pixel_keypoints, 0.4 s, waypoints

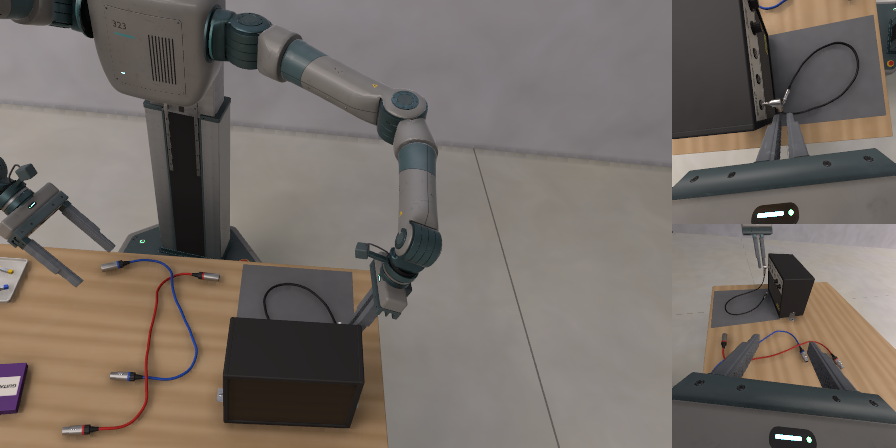R -483 76 1165, 69 67 26, -36 63 -69, 90. L 41 215 1234, -43 68 59, -5 -67 74, 11. Camera 1159, 13 -69 -71

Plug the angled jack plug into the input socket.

R208493501274528501239582501 L534562535516627515518640512
